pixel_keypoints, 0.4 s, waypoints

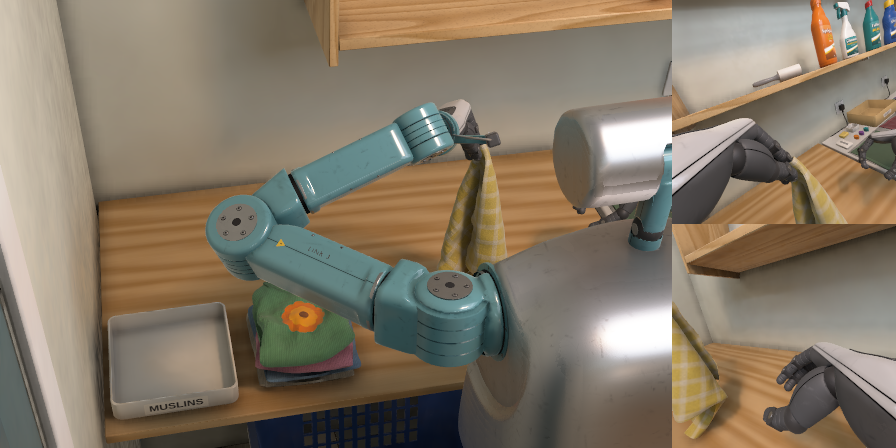R 441 -15 1713, -75 60 28, -29 -68 67, 36, tips 15 21 124, 21 72 125, 4 72 125. L 219 -115 1543, 43 51 75, -2 83 -56, 0, tips 16 -43 125, 22 -55 127, 5 -44 124. Base. Camera 1234, 1 -77 -64

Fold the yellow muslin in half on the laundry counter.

R807425501758504500742469502t500500500i500500500m500501500 L617285480632358490631342489t503463481i497528486m500509494 B500500500
